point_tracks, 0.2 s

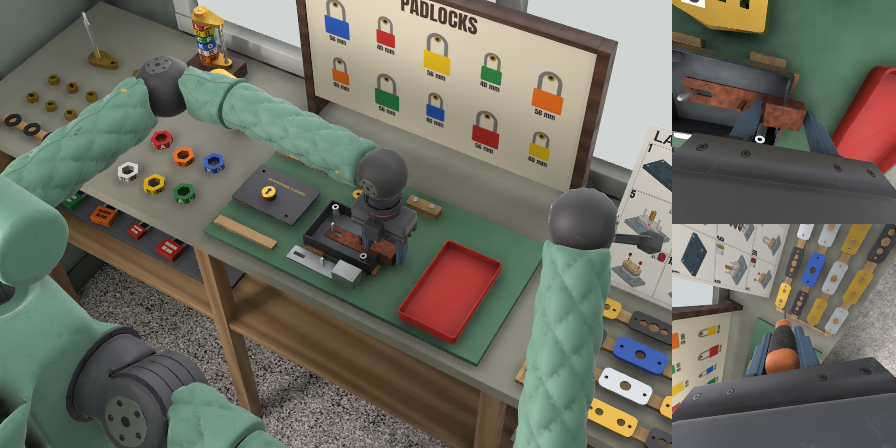R 375 58 1335, 29 29 91, 7 94 -32, 29. L 92 49 1685, 6 64 76, 84 38 -39, 58. Camera 1361, -6 -64 -76
0: (584.9, 239.9, 1.226)
1: (585.4, 246.2, 1.343)
2: (590.9, 277.9, 1.327)
10: (382.7, 207.2, 1.594)
11: (401.9, 257.5, 1.670)
12: (366.2, 241.3, 1.700)

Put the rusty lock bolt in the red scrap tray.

0: (585.1, 239.8, 1.226)
1: (587.1, 255.1, 1.339)
2: (589.4, 268.6, 1.332)
10: (382.5, 207.2, 1.593)
11: (392.5, 253.2, 1.678)
12: (375.1, 245.4, 1.692)
